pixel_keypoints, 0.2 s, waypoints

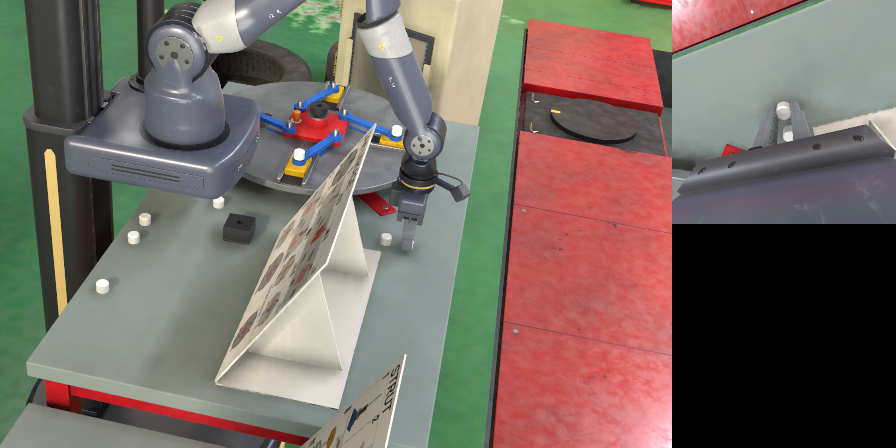R 135 30 1761, -9 82 56, -20 53 -82, 20. Base. Camera 1011, 9 -83 -56

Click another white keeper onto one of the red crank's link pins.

R581427494573505489571513498 B501500500
